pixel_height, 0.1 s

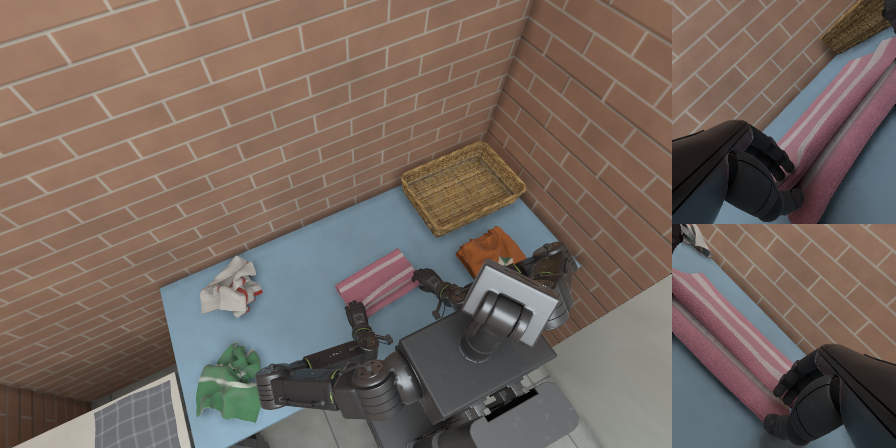R 197 1296 536, -24 92 30, -57 -39 73, 18, tips 12 24 104, 17 54 105, 3 55 105, -11 55 102, -23 57 92. L -14 1297 437, -8 92 39, 19 40 -90, 17, tips 13 -25 104, 17 -55 106, 3 -55 105, -10 -56 102, -23 -57 91. Base. Camera 1328, -6 85 52, 100 7 0

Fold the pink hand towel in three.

R420286040497498497500t500500500i500500500m500500500r500500500l500500500 L360314039496502499501t500501500i500500500m500500500r500501500l500500500 B500500500
